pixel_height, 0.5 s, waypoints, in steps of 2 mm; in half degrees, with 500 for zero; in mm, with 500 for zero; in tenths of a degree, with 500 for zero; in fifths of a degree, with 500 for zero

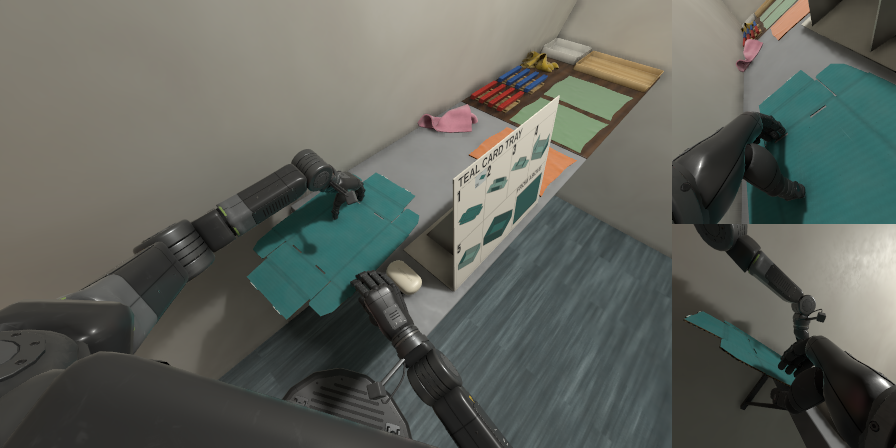R 52 600 253, -36 67 65, -33 -74 58, 30, tips 15 24 124, 21 70 125, 4 70 125, -12 71 122, -28 72 109. L 31 595 512, 1 100 1, -71 1 -71, 83, tips 15 3 124, 21 -96 125, 4 -94 125, -12 -97 122, -28 -95 107. Base. Head 14 52. Camera 1411, 0 80 60, 100 0 0

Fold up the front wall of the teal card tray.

R352283403500496500501t500500500i500500500m500501500r500500500l500500500 L346206406500500500499t500500500i500499500m499499500r500500500l500499499 B500500500
